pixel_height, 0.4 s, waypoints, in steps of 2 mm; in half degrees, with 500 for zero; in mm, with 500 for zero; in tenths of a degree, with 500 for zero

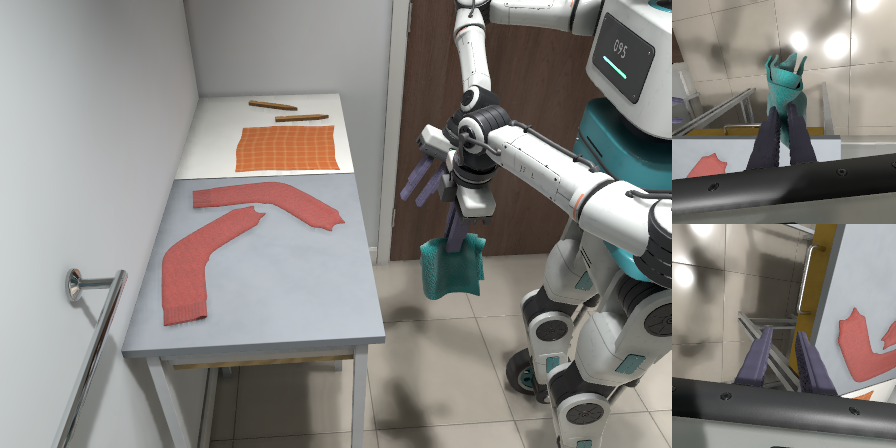R 179 704 1032, -47 88 -4, -88 -47 -8, 32. L 212 617 762, -2 98 21, 9 21 -97, 11. Base. Camera 1564, 0 60 80, 100 0 0

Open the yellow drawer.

R410199428 L450241473500500500495 B500500500
